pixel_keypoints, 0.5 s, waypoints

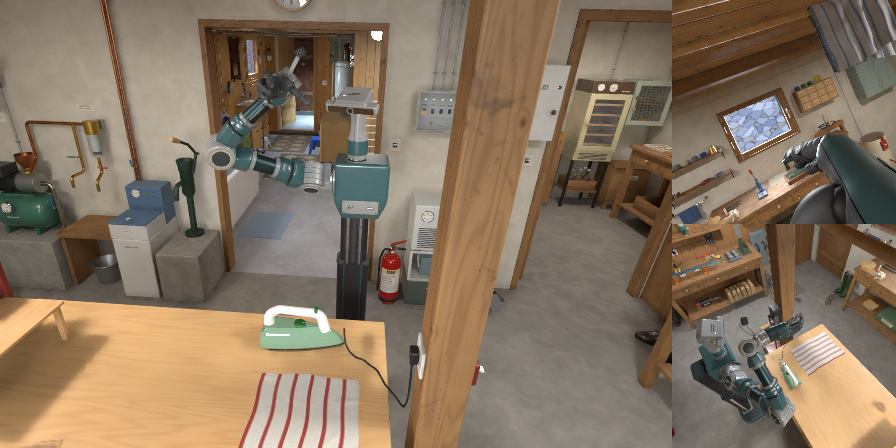R -123 -332 999, 50 63 -60, -72 -9 -69, 96, tips 15 -12 123, 21 106 124, 4 106 125, -13 107 122, -28 104 102. Camera 939, 2 -91 -42

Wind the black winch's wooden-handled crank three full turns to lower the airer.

R444304515479339513449332530t500513501i500486502m500487500r500486500l500491504
